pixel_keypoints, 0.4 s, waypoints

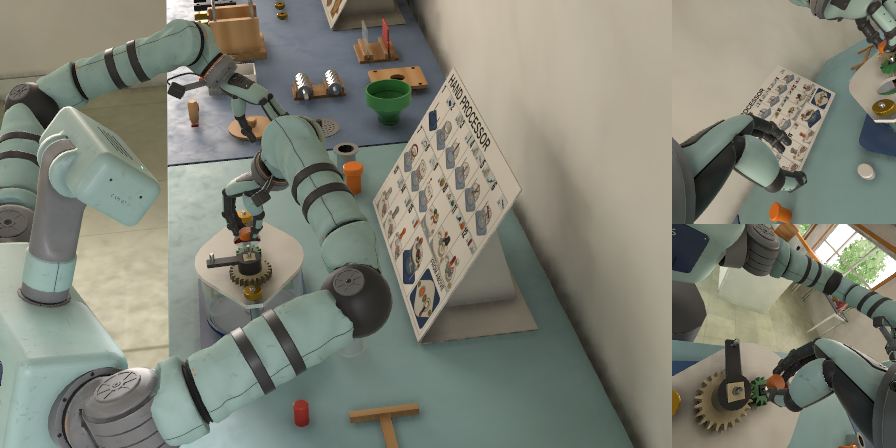R -138 9 1657, 3 84 55, -79 -31 52, 15, tips 13 24 104, 20 52 105, 6 52 105. L -121 -151 1845, 27 86 44, -88 4 47, 38, tips 13 -14 104, 20 -64 105, 5 -65 105. Base. Camera 1082, -4 -84 -55

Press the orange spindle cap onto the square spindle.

R410418508417523509407516504t502510498i499494498m500494498 L407270500413369500444364499t501500500i500500500 B500500500
